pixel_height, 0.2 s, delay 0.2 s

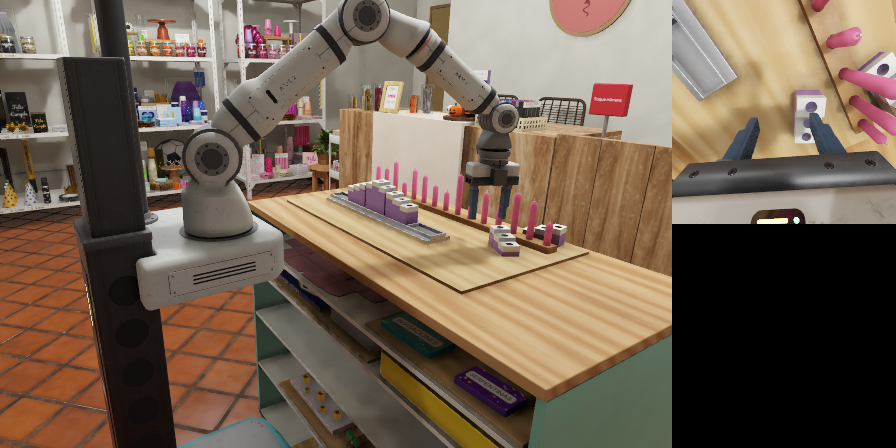R 362 318 1063, 0 100 0, 99 0 11, 62. Base. Camera 409, 0 31 95, 100 -1 0

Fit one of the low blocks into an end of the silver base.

R507222077500509500500 B500500500
